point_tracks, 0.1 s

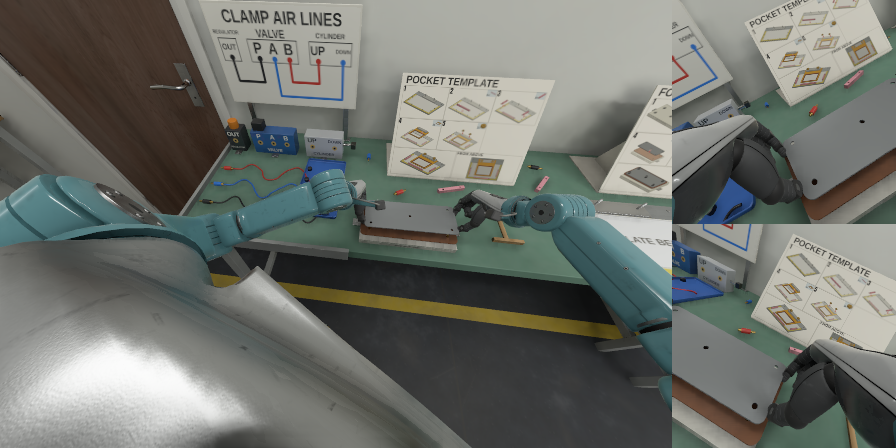R 328 -10 605, -30 51 81, 13 -82 56, 22, tips 14 21 124, 15 73 125, 7 43 73. L 77 -35 624, 30 57 76, -12 82 -57, 24, tips 15 -19 124, 15 -74 125, 7 -43 74. Base. Head 38 54. Camera 536, 0 -59 -81
0: (495.6, 191.8, 0.508)
1: (457.7, 225.8, 0.593)
2: (455.1, 213.3, 0.616)
3: (0.014, 0.021, 0.124)
4: (0.015, 0.073, 0.125)
5: (0.007, 0.043, 0.073)
10: (352.1, 179.5, 0.533)
11: (362.0, 217.0, 0.612)
12: (362.9, 204.4, 0.637)
13: (0.015, -0.019, 0.124)
14: (0.015, -0.074, 0.125)
15: (0.007, -0.043, 0.074)
base: (0.000, 0.000, 0.000)
head: (0.669, 0.943)

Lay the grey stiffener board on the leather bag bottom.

0: (493.9, 192.3, 0.509)
1: (456.4, 226.3, 0.594)
2: (453.6, 213.6, 0.618)
3: (0.015, 0.020, 0.124)
4: (0.016, 0.073, 0.125)
10: (352.7, 179.7, 0.533)
11: (362.7, 217.1, 0.612)
12: (363.6, 204.6, 0.637)
13: (0.019, -0.019, 0.125)
14: (0.016, -0.074, 0.125)
15: (0.007, -0.044, 0.073)
head: (0.668, 0.942)
